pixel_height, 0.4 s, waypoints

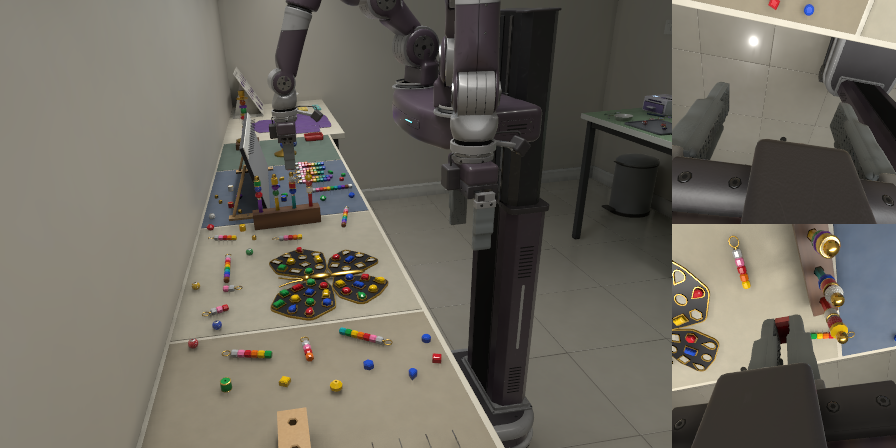R -152 398 1364, 1 100 1, -8 -1 100, 11. L 203 359 782, 0 100 0, -14 0 99, 94. Base. Camera 599, -2 40 92, 100 6 0

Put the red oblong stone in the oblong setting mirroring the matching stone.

R290202135499531500489 L468228240 B500500500
